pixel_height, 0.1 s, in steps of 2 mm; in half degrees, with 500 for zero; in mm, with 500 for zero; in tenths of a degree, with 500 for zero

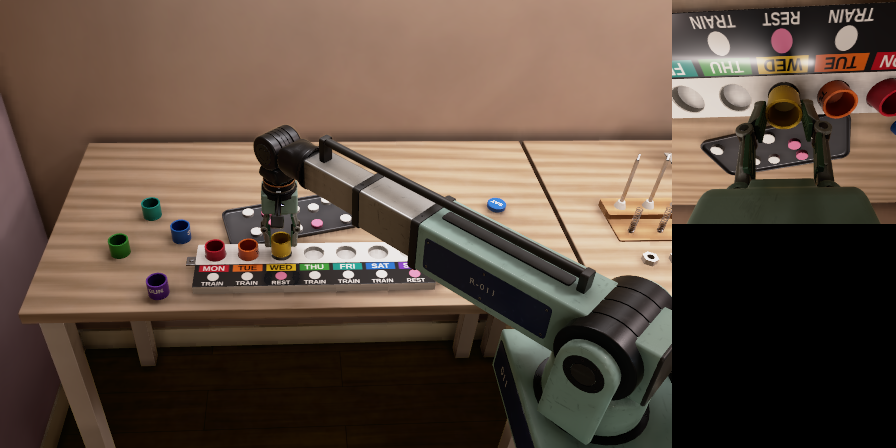R -87 928 1065, 0 100 0, -100 0 -6, 41. Base. Camera 1842, 2 64 77, 100 -3 0

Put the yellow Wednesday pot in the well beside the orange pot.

R280243448500500500492 B500500500
